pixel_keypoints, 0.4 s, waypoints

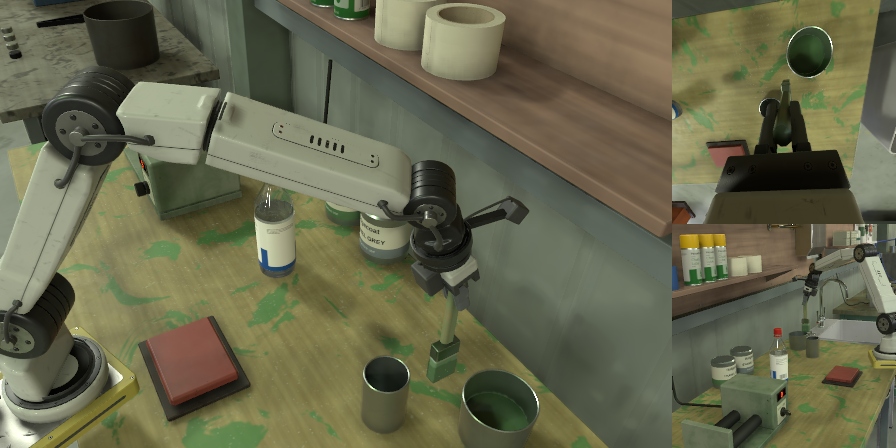R 154 91 745, 29 64 71, 50 53 -68, 13. Camera 799, 1 -80 -61

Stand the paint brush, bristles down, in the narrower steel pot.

R536506520554587512562601524
